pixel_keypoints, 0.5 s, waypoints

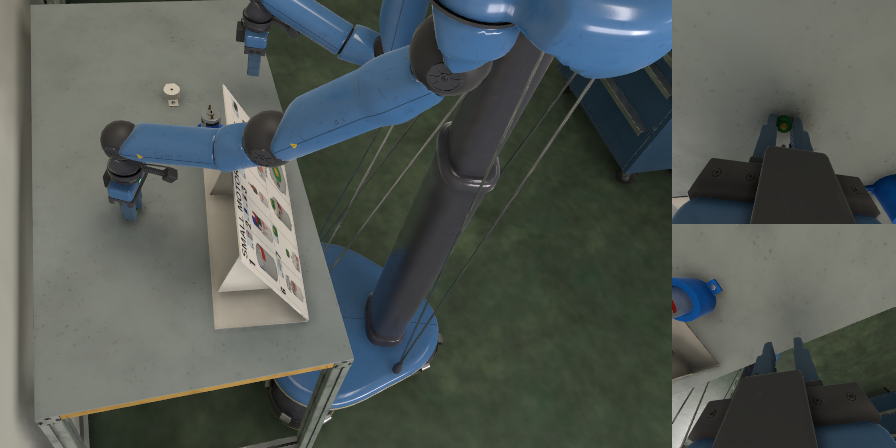R -200 -386 1551, -17 56 81, 0 -82 57, 28. L -445 -33 1392, -16 57 81, 17 -79 59, 22. Base. Camera 1198, 16 -56 -81

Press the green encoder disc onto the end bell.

R421203500 L289410484296457481295468490 B500500500
